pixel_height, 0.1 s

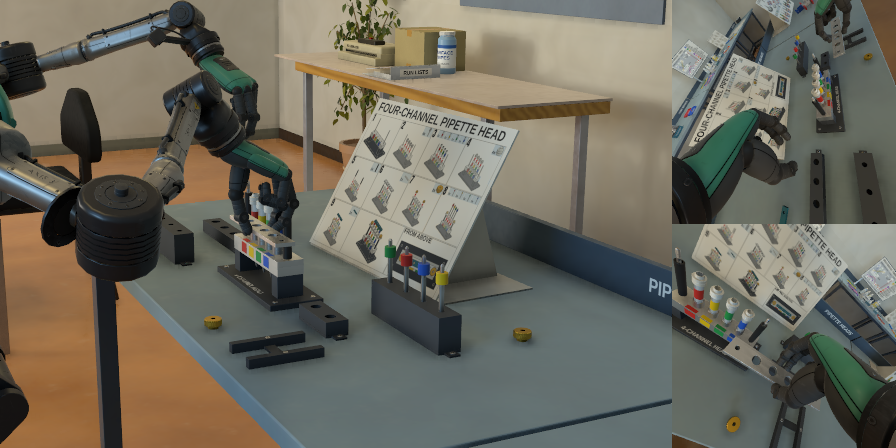R -108 400 1586, 0 100 0, 90 0 44, 26, tips 15 25 124, 24 67 126, 6 66 126, -10 41 59, -22 40 54. L -187 327 1957, 0 100 0, -82 0 57, 33, tips 15 -23 125, 23 -71 125, 6 -71 126, -10 -40 66, -21 -39 60. Base. Camera 548, 0 24 97, 100 0 0

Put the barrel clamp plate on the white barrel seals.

R262199174500500500485t500506499i500498499m500496499r500500500l500500500 L228132221500500500501t500500500m500500500r500500500l500500500 B500500500
